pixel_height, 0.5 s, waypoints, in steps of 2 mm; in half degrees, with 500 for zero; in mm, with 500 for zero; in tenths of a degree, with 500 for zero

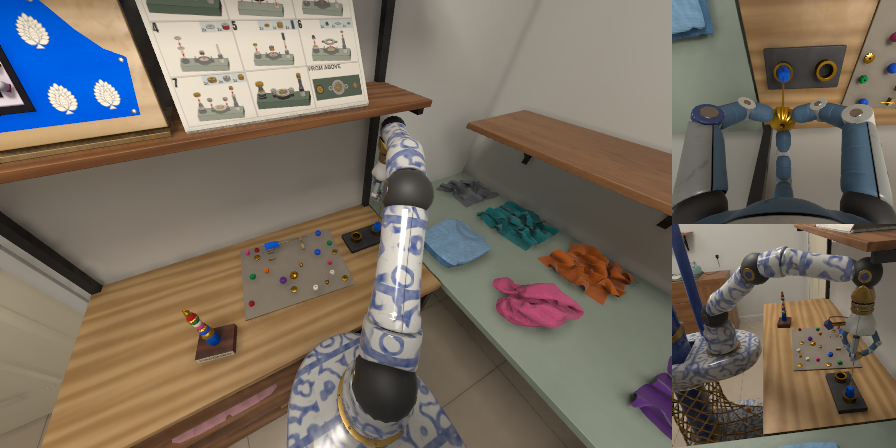R 171 514 679, 1 100 0, -99 1 14, 25, tips 0 -22 133, 17 9 132, -18 10 132. Base. Camera 1501, 0 69 72, 100 0 0

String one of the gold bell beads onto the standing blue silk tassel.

R381198491500500500485t500502499i497499498m503498499 B500500500
